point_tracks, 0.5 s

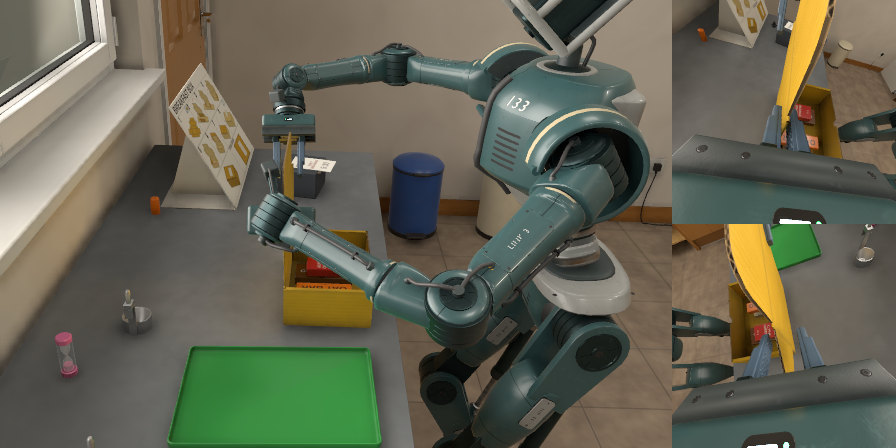R -98 -110 1379, 1 96 -28, -100 1 0, 36. L -90 -1 1201, 0 4 100, 100 3 0, 8. Base. Camera 761, 4 -88 -46
0: (288.3, 117.4, 1.412)
1: (301.3, 170.0, 1.379)
2: (274.5, 170.3, 1.379)
10: (280.1, 219.6, 1.081)
11: (293.2, 222.7, 1.201)
12: (277.5, 222.2, 1.201)
base: (0.000, 0.000, 0.000)

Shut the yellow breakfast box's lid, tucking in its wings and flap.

0: (269.3, 104.5, 1.464)
1: (283.7, 147.9, 1.403)
2: (250.8, 148.3, 1.403)
10: (280.1, 219.5, 1.080)
11: (293.1, 222.4, 1.200)
12: (277.4, 222.0, 1.200)
